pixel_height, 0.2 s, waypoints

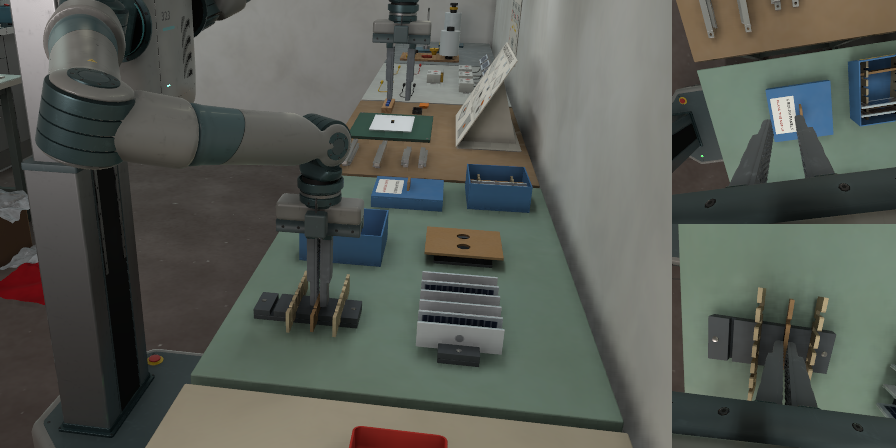R -18 523 975, 0 100 0, 99 0 -16, 4. L 152 319 1596, 0 100 -1, 99 0 -15, 30. Base. Camera 557, 1 38 93, 100 -2 0

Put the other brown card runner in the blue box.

R319286052500500500496 L398093238 B500500500
